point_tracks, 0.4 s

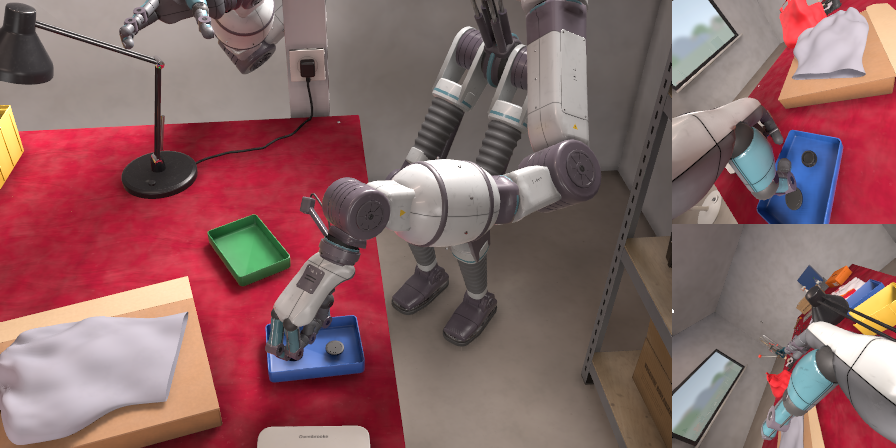R -298 -340 1328, -1 71 -71, -100 2 3, 119, tips 21 -14 152, 30 130 154, 6 130 154. L -53 199 1231, 2 78 62, 62 -50 60, 16, tips 24 -33 133, 26 -84 135, 8 -54 93. Camera 984, -3 -78 -63
0: (177.4, -2.6, 1.413)
1: (205.7, 30.0, 1.326)
2: (127.8, 32.2, 1.331)
3: (0.021, -0.014, 0.152)
4: (0.030, 0.130, 0.154)
5: (0.006, 0.130, 0.154)
10: (298.8, 291.2, 1.156)
11: (309.7, 337.7, 1.242)
12: (295.5, 350.8, 1.220)
13: (0.024, -0.033, 0.133)
14: (0.026, -0.084, 0.135)
15: (0.008, -0.054, 0.093)

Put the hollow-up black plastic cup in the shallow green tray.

0: (177.4, -2.5, 1.413)
1: (205.8, 30.1, 1.326)
2: (127.8, 32.3, 1.331)
5: (0.006, 0.130, 0.155)
10: (290.5, 297.4, 1.191)
11: (301.1, 342.2, 1.277)
12: (287.5, 355.3, 1.254)
14: (0.026, -0.083, 0.135)
15: (0.008, -0.055, 0.093)
